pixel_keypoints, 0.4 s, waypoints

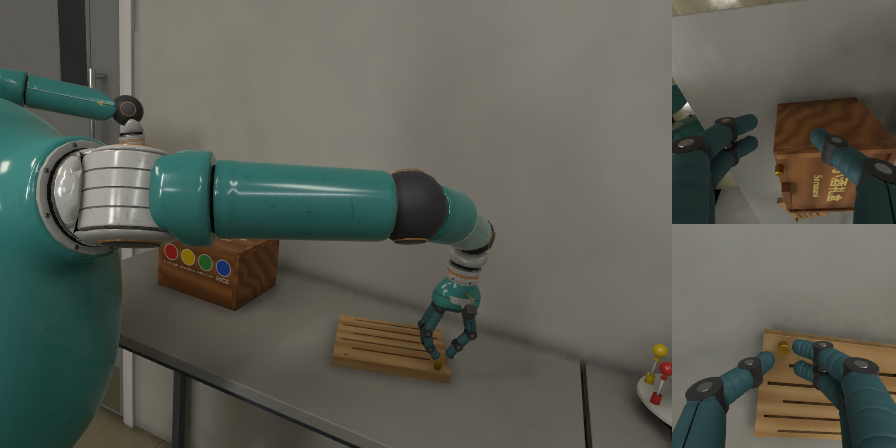R 204 240 927, -17 94 28, -98 -13 -15, 16, tips 0 -17 146, 12 16 146, -12 16 146. L -467 -38 1180, 12 98 15, 54 -19 82, 50, tips 0 34 145, 12 -33 147, -12 -33 147. Base. Camera 541, 12 -95 -29

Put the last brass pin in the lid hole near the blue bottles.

R617619511610702510595700511t500500500i500500500m500500500 L300402500320473497298479502t500500500i500500499m500500500 B500500500
